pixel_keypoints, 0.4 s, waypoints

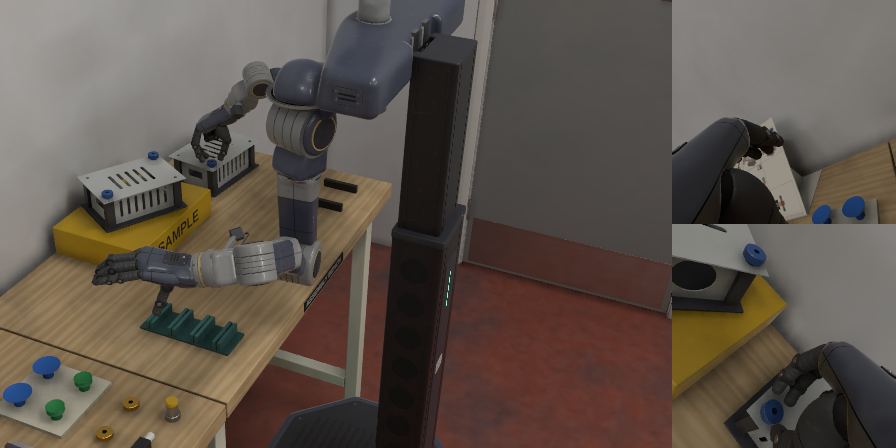R -303 -166 2188, -4 84 54, -99 -11 10, 24, tips 9 29 123, 24 70 125, 6 66 124, -10 41 58, -22 41 52. L -355 116 1534, -67 61 43, 74 59 32, 96, tips 15 12 123, 21 -106 124, 4 -106 125, -13 -107 122, -28 -104 102. Base. Camera 2009, 4 -84 -54

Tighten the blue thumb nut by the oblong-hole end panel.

R375322495387390495365387496t505492501i500502500m500508501r500500505l501498507 L335538499322626500266571500 B500500500
